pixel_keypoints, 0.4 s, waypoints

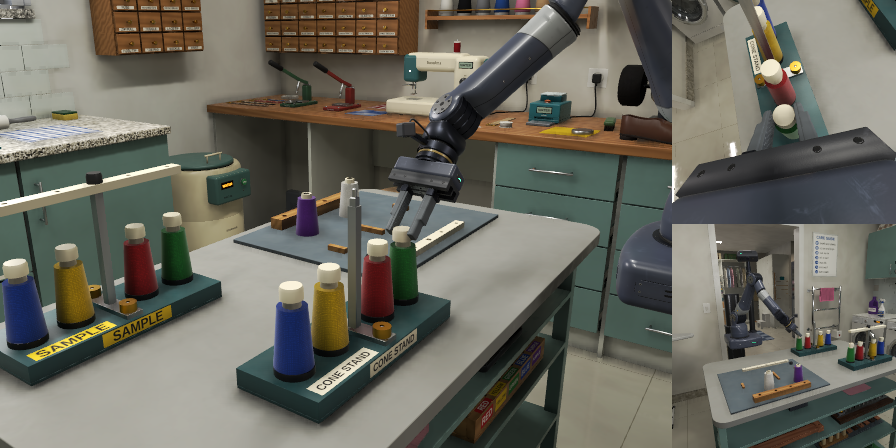R 109 8 1012, -43 86 -29, -78 -19 59, 30. Base. Camera 1274, -1 -95 -31

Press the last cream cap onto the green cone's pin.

R594413500572507511562504493 B500500500
